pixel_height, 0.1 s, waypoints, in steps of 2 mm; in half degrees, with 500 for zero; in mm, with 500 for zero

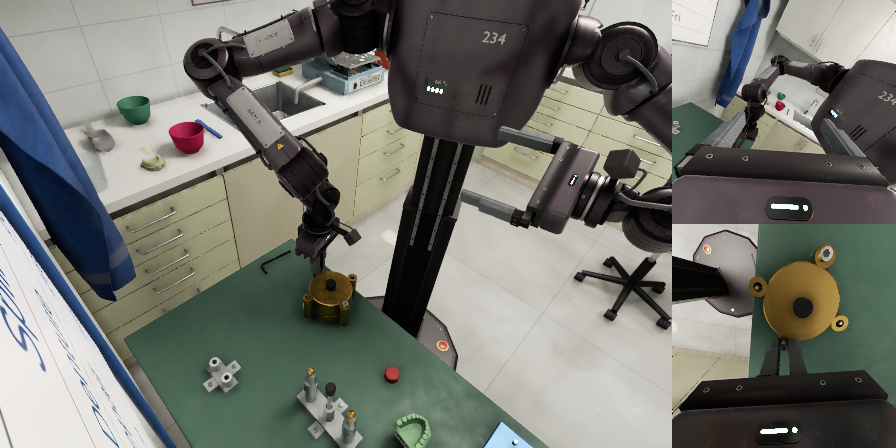R -14 671 600, 0 100 0, -51 0 -86, 11. L 233 292 464, -78 7 62, 54 -44 72, 110. Camera 1631, 3 67 74, 100 -4 0

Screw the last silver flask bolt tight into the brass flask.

R317265480500602500489 L488164669500500500500
